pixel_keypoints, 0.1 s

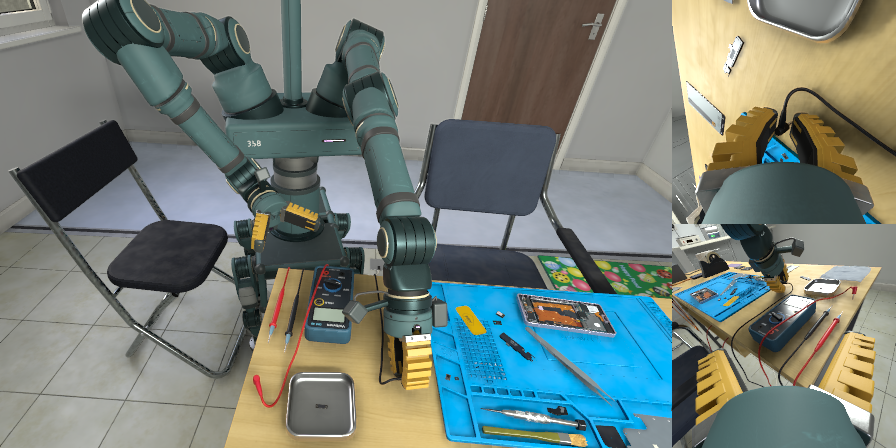R -89 25 749, 57 67 -48, -80 31 -51, 87. L 107 220 565, 3 100 5, -18 -5 98, 17. Camera 1272, 4 -83 -56

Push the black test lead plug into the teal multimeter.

L570601500567712502575727510
